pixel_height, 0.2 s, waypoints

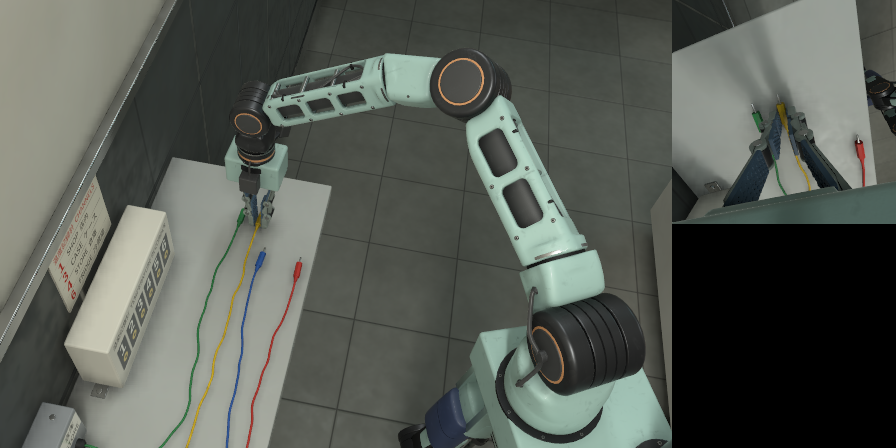R -79 1100 817, 0 100 0, 97 0 -25, 11. Base. Camera 1123, 5 81 59, 100 -6 0

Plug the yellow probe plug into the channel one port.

R258211038500500500489 B500500500
